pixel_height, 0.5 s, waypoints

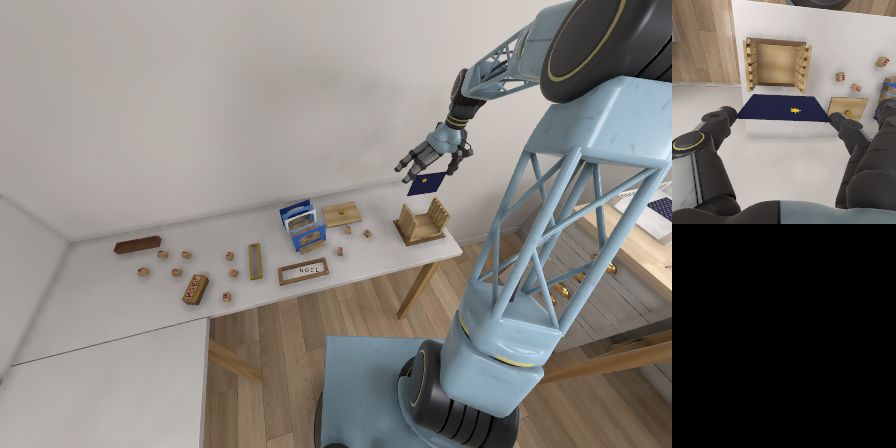R 336 552 677, -8 100 -2, -96 -8 -27, 128, tips 0 -77 176, 30 120 160, 0 74 178, -30 120 160. Camera 825, 0 78 63, 100 0 0

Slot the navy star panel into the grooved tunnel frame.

R433174263500500499497t500501500i500501500m500498500r500501500
